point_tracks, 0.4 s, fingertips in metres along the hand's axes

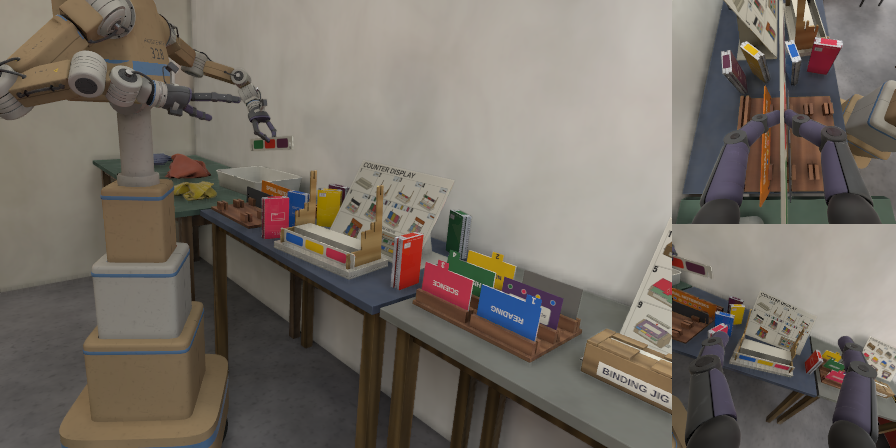R -292 -291 1207, 75 5 66, 66 -13 -74, 126, tips 0 -74 146, 0 74 147. L -266 -336 1903, 40 86 -32, -78 14 -61, 0, tips 0 6 145, 0 -8 146. Base. Camera 506, 5 -96 -28
0: (173.1, 97.2, 1.128)
1: (206.1, 116.2, 1.261)
2: (234.0, 98.5, 1.153)
3 thumb: (0.000, -0.074, 0.146)
4 index: (0.000, 0.074, 0.147)
10: (257.4, 114.8, 1.941)
11: (265.9, 138.6, 1.897)
12: (270.2, 138.4, 1.909)
13 thumb: (0.000, 0.006, 0.145)
14 index: (0.000, -0.008, 0.146)
base: (0.000, 0.000, 0.000)

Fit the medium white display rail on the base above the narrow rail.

0: (174.7, 98.0, 1.126)
1: (207.4, 117.0, 1.259)
2: (235.6, 99.5, 1.151)
10: (258.4, 114.8, 1.938)
11: (266.8, 138.8, 1.894)
12: (271.1, 138.6, 1.906)
13 thumb: (0.000, -0.024, 0.124)
14 index: (0.000, 0.035, 0.111)
base: (0.059, -0.068, -0.138)
